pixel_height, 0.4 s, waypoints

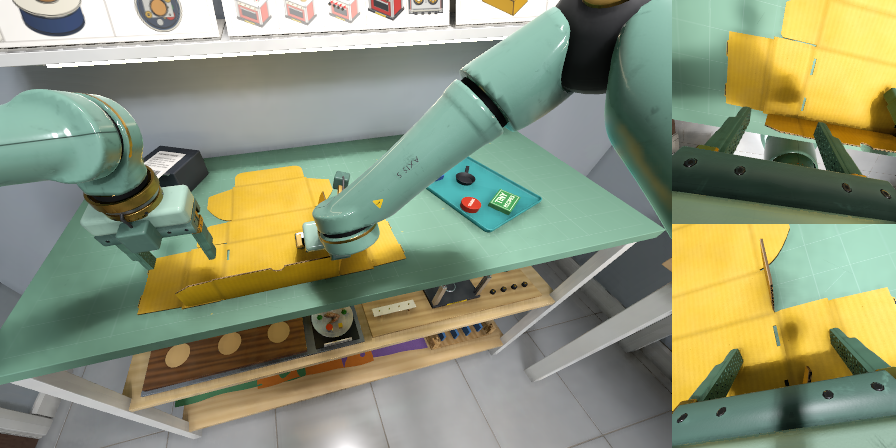R -12 420 364, -12 82 56, 98 0 21, 110. L -243 330 253, -2 100 9, 98 0 21, 80. Base. Head -11 46. Camera 438, 0 72 70, 100 0 0

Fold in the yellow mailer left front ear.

R329241009503501500500 L150304072506500502500 B500500500
